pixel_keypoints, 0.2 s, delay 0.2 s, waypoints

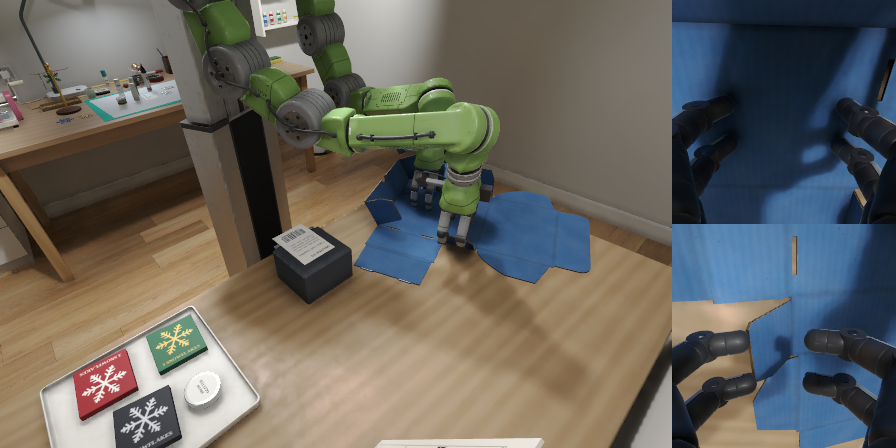R 259 13 792, 17 67 72, 44 -71 55, 36, tips 18 -30 129, 18 22 128, -18 22 128, -18 -29 129. L 243 -78 990, 6 81 59, 46 -54 70, 78, tips 18 48 147, 18 -46 146, -18 -48 147, -18 49 147. Base. Camera 554, -6 -80 -59

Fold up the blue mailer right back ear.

R631424562623495561628472554t500503502i500504501m500504501r500504501 L592399510594446512582475506t500499500i500495501m500500500r500486500 B500500501
